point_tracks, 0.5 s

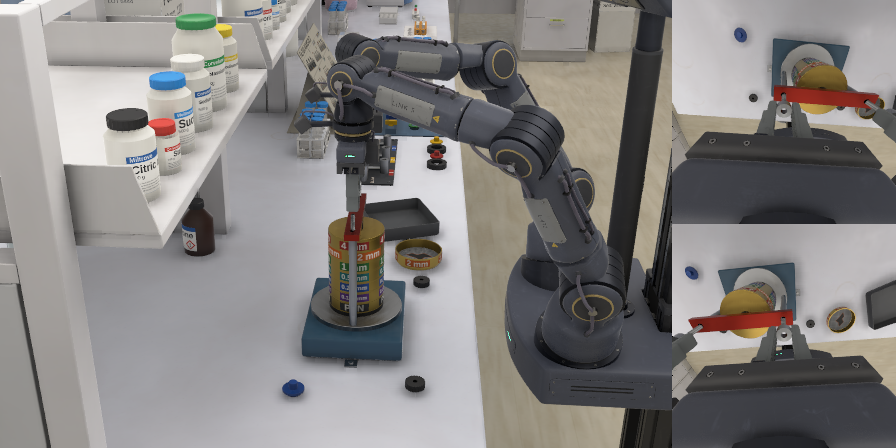R 45 -108 1693, 1 90 43, 10 -43 90, 21. L 30 -40 1552, 1 90 43, 10 -42 90, 21. Base. Camera 937, -1 -90 -43
0: (357.9, 107.6, 1.641)
1: (357.2, 171.0, 1.675)
2: (358.8, 163.2, 1.711)
10: (351.9, 136.2, 1.501)
11: (353.0, 195.7, 1.571)
12: (351.1, 204.9, 1.534)
base: (0.000, 0.000, 0.000)

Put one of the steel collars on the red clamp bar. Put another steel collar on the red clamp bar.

0: (357.8, 115.6, 1.648)
1: (357.3, 177.8, 1.684)
2: (358.5, 171.5, 1.713)
10: (351.1, 143.9, 1.507)
11: (352.0, 203.8, 1.573)
12: (350.5, 211.2, 1.543)
